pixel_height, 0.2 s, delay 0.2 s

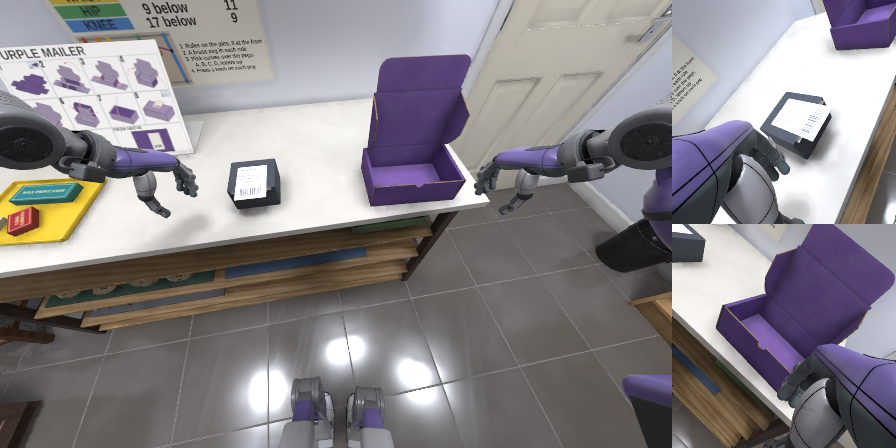R 320 349 298, 3 100 -8, -34 9 94, 44, tips 15 17 124, 21 76 126, 4 76 125, -13 77 122. L -323 352 295, -5 99 -11, -34 -12 -93, 50, tips 15 -14 124, 21 -79 126, 4 -80 125, -12 -80 121. Base. Head 0 56. Camera 491, 0 83 56, 100 0 0

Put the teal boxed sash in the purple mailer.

R492197142500500500501t500501501i500500500m500500500 L176200138500500500501t500500500i500501500m500500500r500500500 B494570479
